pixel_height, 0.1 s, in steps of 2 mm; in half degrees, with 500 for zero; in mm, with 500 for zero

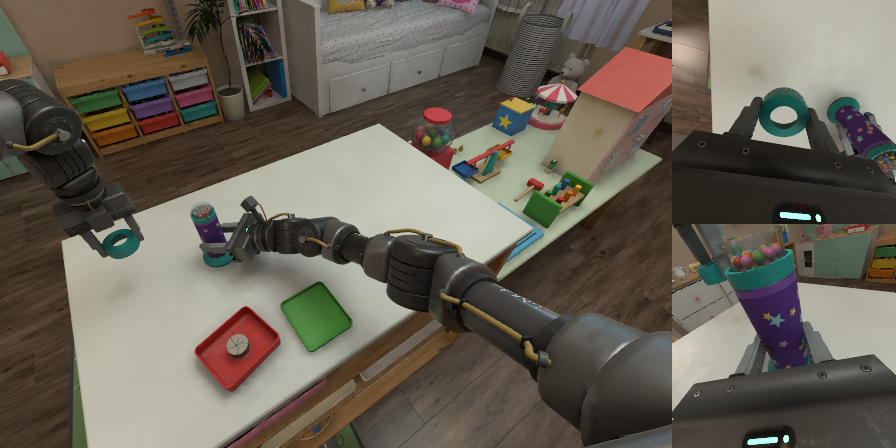R -291 582 504, -95 24 18, 18 0 98, 49. L -440 513 432, 0 100 0, 79 0 61, 59. Camera 1425, 0 73 69, 100 0 0

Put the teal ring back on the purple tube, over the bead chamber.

R211237422500500500487 L122221482500485500488
